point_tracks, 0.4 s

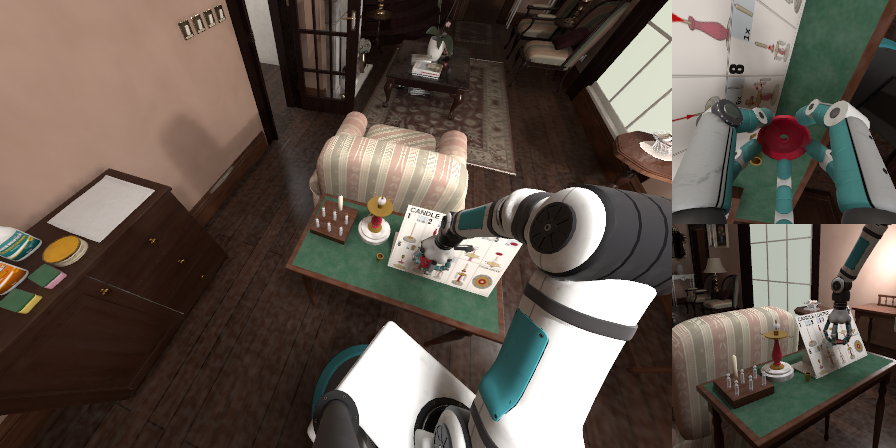R 347 142 847, 1 55 83, -85 44 -29, 51, tips 0 -33 146, 32 -10 146, 19 27 146, -20 28 146, -32 -11 146. Base. Camera 1705, 0 -56 -83
0: (438.9, 245.9, 0.746)
1: (433.6, 256.1, 0.857)
2: (419.8, 265.3, 0.836)
3: (0.000, -0.033, 0.146)
4: (0.032, -0.010, 0.146)
5: (0.019, 0.027, 0.146)
6: (-0.020, 0.028, 0.146)
7: (-0.032, -0.011, 0.146)
base: (0.000, 0.000, 0.000)

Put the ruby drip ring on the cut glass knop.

0: (428.8, 219.8, 0.723)
1: (423.1, 234.8, 0.831)
2: (411.7, 241.8, 0.815)
3: (0.000, -0.019, 0.141)
4: (0.014, -0.005, 0.139)
5: (0.009, 0.011, 0.139)
6: (-0.008, 0.012, 0.138)
7: (-0.016, -0.004, 0.139)
